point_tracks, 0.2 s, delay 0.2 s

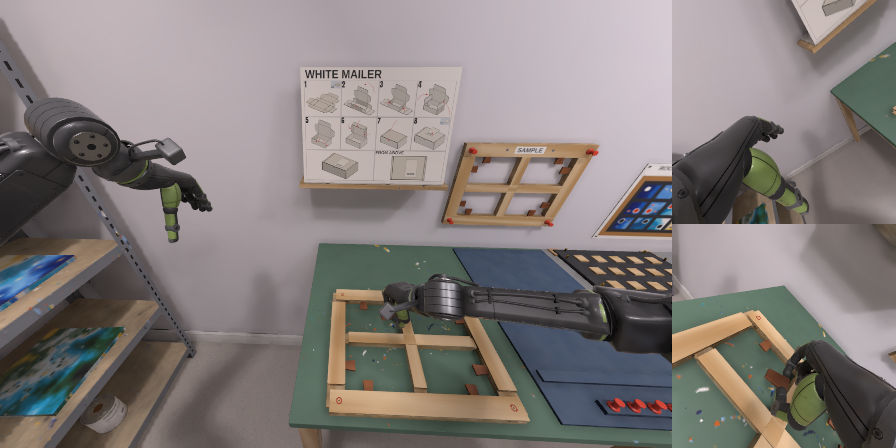R 150 245 599, -3 83 56, -26 -54 80, 9, tips 18 30 107, 18 62 108, 7 45 62, -10 42 56, -22 42 51. L -308 -8 476, 0 84 55, -5 55 -83, 96, tips 15 12 123, 21 -106 124, 4 -106 125, -13 -107 122, -28 -104 102. Base. Camera 588, 0 -84 -54
0: (399.6, 284.1, 0.532)
1: (393.8, 319.3, 0.588)
2: (388.8, 309.9, 0.611)
3: (0.018, 0.030, 0.107)
4: (0.018, 0.062, 0.108)
5: (0.007, 0.045, 0.062)
6: (-0.010, 0.042, 0.056)
7: (-0.022, 0.042, 0.051)
10: (166.9, 163.7, 0.410)
11: (172.3, 235.3, 0.428)
12: (204.7, 205.8, 0.525)
13: (0.015, 0.012, 0.123)
14: (0.021, -0.106, 0.124)
15: (0.004, -0.106, 0.125)
16: (-0.013, -0.107, 0.122)
17: (-0.028, -0.104, 0.102)
base: (0.000, 0.000, 0.000)

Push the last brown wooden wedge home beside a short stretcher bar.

0: (366.4, 278.9, 0.558)
1: (362.3, 311.7, 0.617)
2: (361.7, 305.4, 0.633)
3: (0.018, 0.037, 0.103)
4: (0.020, 0.054, 0.105)
6: (-0.010, 0.042, 0.057)
7: (-0.021, 0.042, 0.051)
10: (166.5, 164.0, 0.411)
11: (172.1, 235.5, 0.429)
12: (204.5, 206.0, 0.525)
